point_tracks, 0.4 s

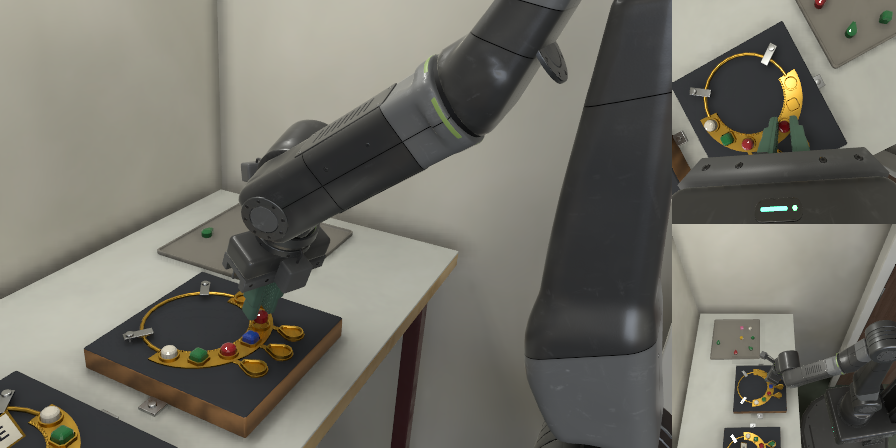R -93 100 788, -28 71 65, 78 -23 59, 16. Base. Camera 1286, 5 -91 -42
0: (281.5, 236.3, 0.710)
1: (246.7, 308.5, 0.777)
2: (271.2, 299.7, 0.798)
base: (0.000, 0.000, 0.000)

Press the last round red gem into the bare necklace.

0: (281.4, 236.7, 0.712)
1: (252.2, 306.7, 0.784)
2: (265.9, 301.8, 0.796)
